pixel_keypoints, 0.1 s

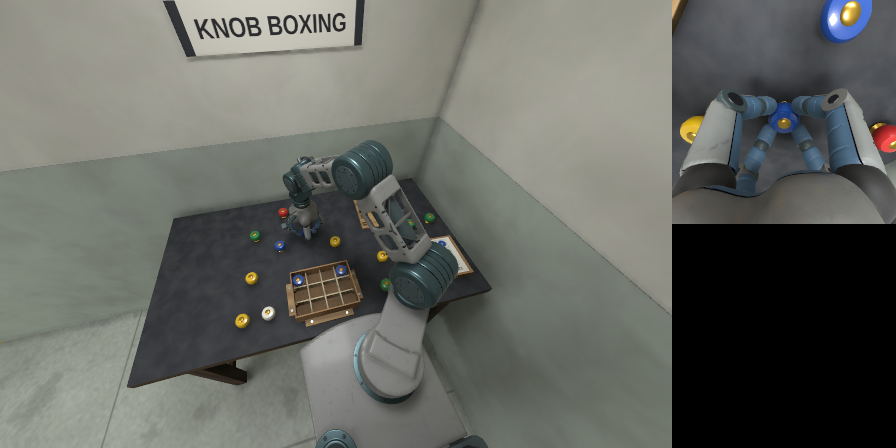R -117 29 891, 0 63 77, -24 -75 61, 34, tips 0 -25 157, 26 0 157, 0 28 158, -27 0 158. Base. Camera 741, 0 -64 -77

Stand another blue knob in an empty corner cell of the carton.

R465473474470510482469499472t500509496i489500495m500485494r515500494 B500500500
